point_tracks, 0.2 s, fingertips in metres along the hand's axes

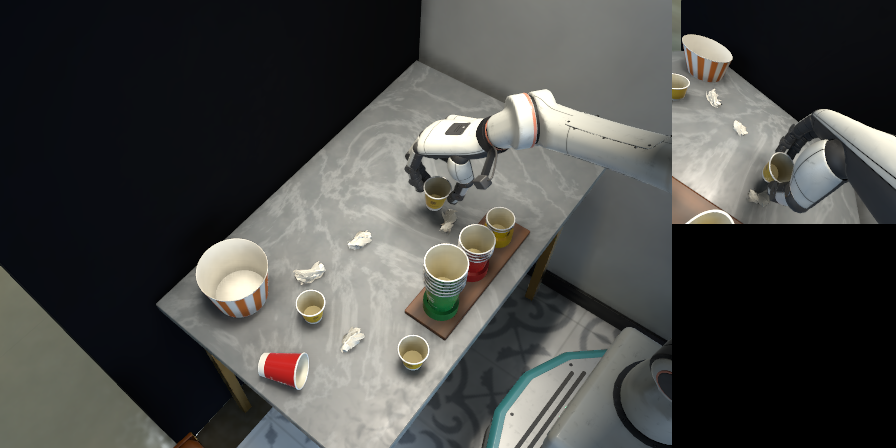R 201 -72 1268, 4 56 83, -80 -48 36, 46, tips 21 31 177, 34 98 178, 9 99 178, -14 57 88, -30 56 80. Base. Camera 1152, -7 -56 -82
0: (442.2, 147.1, 1.168)
1: (450.8, 194.4, 1.256)
2: (422.2, 179.1, 1.279)
3 thumb: (0.021, 0.031, 0.177)
4 index: (0.034, 0.098, 0.178)
5 middle: (0.009, 0.099, 0.178)
6 ring: (-0.014, 0.057, 0.088)
7 little: (-0.030, 0.056, 0.080)
base: (0.000, 0.000, 0.000)

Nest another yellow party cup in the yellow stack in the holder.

0: (470.7, 144.2, 1.141)
1: (478.0, 192.3, 1.228)
2: (449.4, 178.3, 1.251)
3 thumb: (0.021, 0.032, 0.176)
4 index: (0.034, 0.097, 0.178)
5 middle: (0.009, 0.098, 0.178)
6 ring: (-0.014, 0.058, 0.088)
